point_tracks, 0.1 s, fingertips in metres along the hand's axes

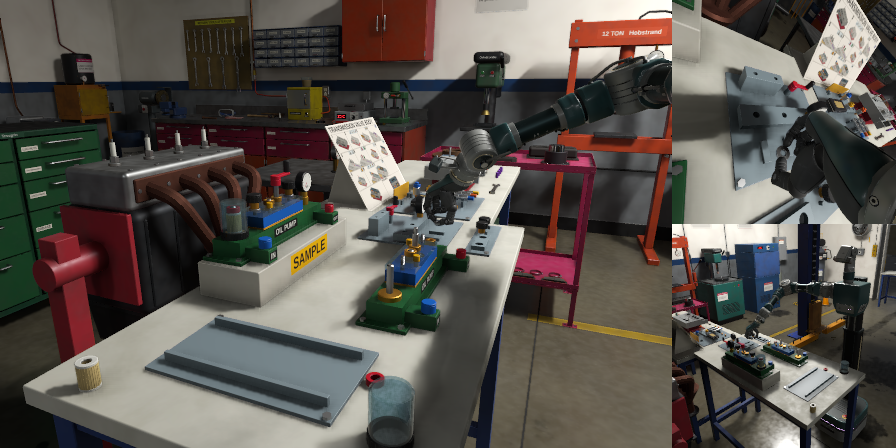R 256 1 1209, 1 96 28, -44 -25 86, 9, tips 18 30 107, 18 63 108, 7 44 66, -9 40 59, -21 40 53. Base. Camera 392, -1 -96 -28
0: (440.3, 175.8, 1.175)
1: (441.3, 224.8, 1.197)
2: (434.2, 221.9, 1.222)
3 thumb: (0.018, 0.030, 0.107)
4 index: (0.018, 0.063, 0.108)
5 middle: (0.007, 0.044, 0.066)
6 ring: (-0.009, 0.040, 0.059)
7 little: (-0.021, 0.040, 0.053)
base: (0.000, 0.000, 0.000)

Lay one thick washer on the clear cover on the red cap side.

0: (437.9, 173.8, 1.124)
1: (438.0, 224.7, 1.149)
2: (432.8, 222.6, 1.166)
3 thumb: (0.018, 0.032, 0.105)
4 index: (0.019, 0.058, 0.106)
5 middle: (0.007, 0.044, 0.065)
6 ring: (-0.010, 0.040, 0.059)
7 little: (-0.021, 0.041, 0.052)
